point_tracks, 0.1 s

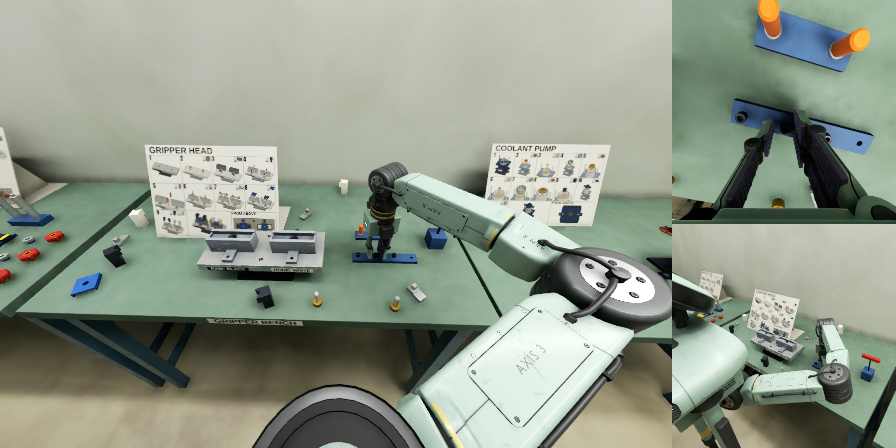R 120 85 676, 0 76 65, 97 -15 18, 25. Base. Head 1 41. Camera 539, 0 -76 -65
0: (379.9, 220.9, 0.597)
1: (367.6, 252.5, 0.672)
2: (381.8, 249.9, 0.680)
base: (0.000, 0.000, 0.000)
head: (0.025, 0.714)

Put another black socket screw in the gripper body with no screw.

0: (379.9, 220.9, 0.597)
1: (371.5, 251.8, 0.674)
2: (377.9, 250.7, 0.678)
